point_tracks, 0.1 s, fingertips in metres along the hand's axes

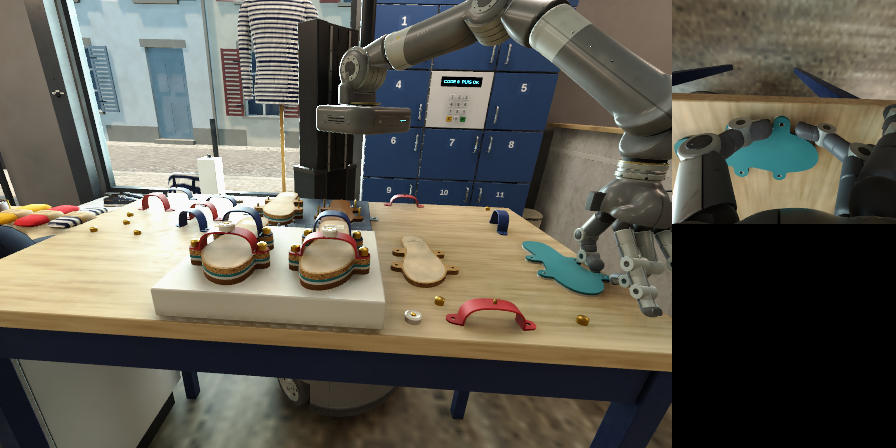R 486 95 558, -3 95 31, -6 31 -95, 28, tips 0 -27 158, 30 124 157, 0 24 160, -30 122 159. Base. Camera 284, 3 -93 -36
0: (625.3, 212.0, 0.520)
1: (594.2, 269.8, 0.580)
2: (614.4, 282.2, 0.535)
3 thumb: (0.000, -0.027, 0.158)
4 index: (0.030, 0.124, 0.157)
5 middle: (0.000, 0.024, 0.160)
6 ring: (-0.030, 0.122, 0.159)
base: (0.000, 0.000, 0.000)

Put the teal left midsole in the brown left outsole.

0: (625.2, 211.6, 0.520)
1: (595.5, 270.3, 0.577)
2: (612.8, 281.0, 0.538)
3 thumb: (0.000, -0.021, 0.158)
5 middle: (0.000, 0.019, 0.160)
6 ring: (-0.030, 0.124, 0.157)
base: (0.000, 0.000, 0.001)
